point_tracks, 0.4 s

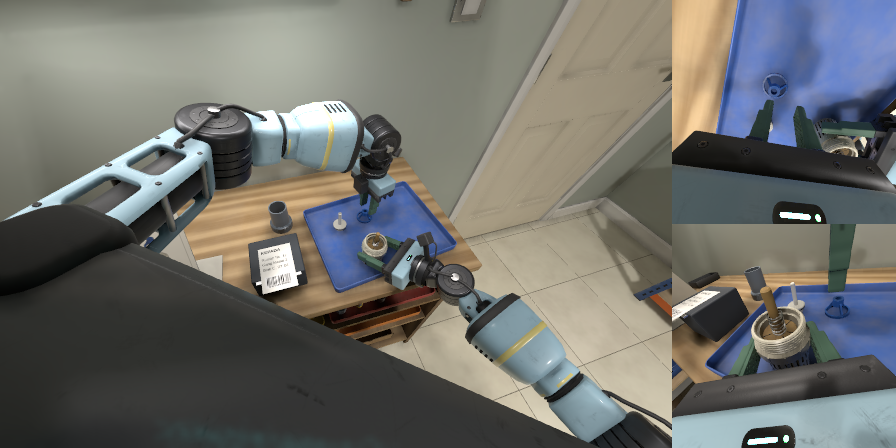R 87 58 640, -75 -32 57, 63 -61 48, 60. L 87 -50 686, -1 61 79, 54 67 -51, 29. Base. Head 23 52. Camera 586, 0 -62 -78
0: (413.9, 266.2, 0.571)
1: (360.3, 256.9, 0.620)
2: (378.2, 236.1, 0.659)
10: (372.5, 170.0, 0.592)
11: (372.7, 210.4, 0.674)
12: (361.7, 198.9, 0.699)
base: (0.000, 0.000, 0.000)
head: (0.400, 0.900)

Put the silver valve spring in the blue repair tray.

0: (413.7, 266.6, 0.572)
1: (361.4, 255.9, 0.623)
2: (376.9, 237.8, 0.657)
10: (383.4, 173.8, 0.497)
11: (381.7, 220.6, 0.578)
12: (368.5, 206.9, 0.603)
head: (0.399, 0.898)
